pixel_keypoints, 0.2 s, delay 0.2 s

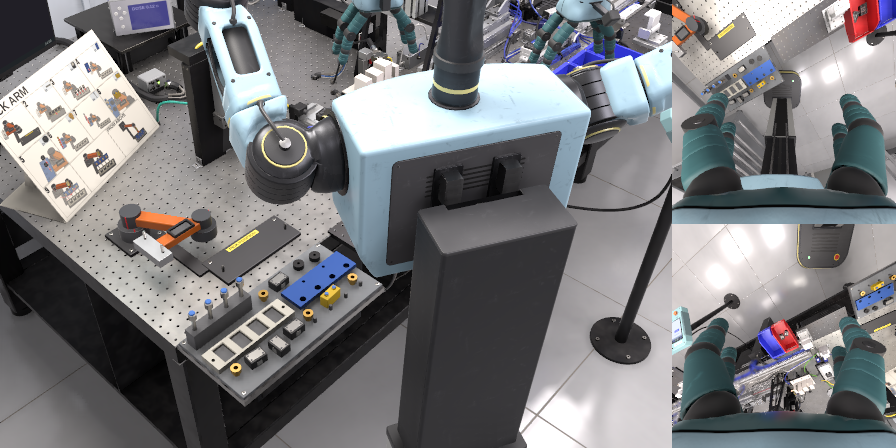R 417 -296 1355, 0 75 67, -96 20 -22, 112, tips 19 -66 131, 19 66 131, -19 66 131, -19 -66 131. L 69 -315 1364, 0 74 67, 96 -20 22, 112, tips 19 66 131, 19 -66 131, -19 -66 131, -19 66 131. Base. Camera 1180, 0 -75 -67

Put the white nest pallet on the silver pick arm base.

R741153504759239503694255504 L534143505567226504498243505 B512508502
